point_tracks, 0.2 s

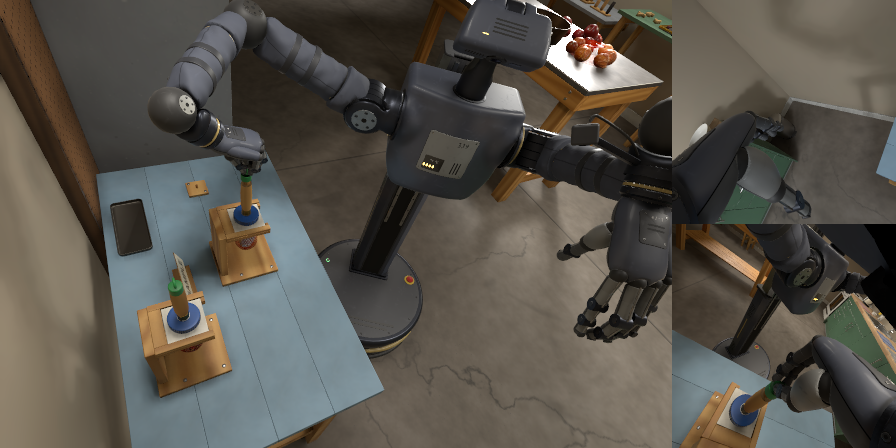R -192 -121 806, -9 53 84, 92 -27 27, 0, tips 14 40 124, 23 53 125, 6 53 125, -10 43 56, -22 42 51. L 321 87 501, -19 62 76, 16 -74 65, 96, tips 15 12 123, 21 -106 124, 4 -106 125, -13 -107 122, -28 -104 102. Base. Camera 915, 19 -62 -76
0: (238.9, 125.1, 0.705)
1: (241.1, 168.1, 0.803)
2: (250.3, 165.9, 0.809)
3: (0.014, 0.040, 0.124)
4: (0.023, 0.053, 0.125)
5: (0.006, 0.053, 0.125)
6: (-0.010, 0.043, 0.056)
7: (-0.022, 0.042, 0.051)
10: (648.1, 234.2, 0.410)
11: (564.0, 253.6, 0.539)
12: (586.6, 328.2, 0.463)
13: (0.015, 0.012, 0.123)
14: (0.021, -0.106, 0.124)
15: (0.004, -0.106, 0.125)
16: (-0.013, -0.107, 0.122)
17: (-0.028, -0.104, 0.102)
base: (0.000, 0.000, 0.000)

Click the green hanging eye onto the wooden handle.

0: (238.8, 126.1, 0.707)
1: (241.0, 168.8, 0.805)
2: (250.2, 166.7, 0.810)
3: (0.015, 0.052, 0.120)
4: (0.021, 0.045, 0.122)
5: (0.005, 0.047, 0.122)
6: (-0.010, 0.044, 0.055)
7: (-0.021, 0.041, 0.051)
10: (648.2, 234.4, 0.410)
11: (564.1, 253.7, 0.539)
12: (586.6, 328.4, 0.463)
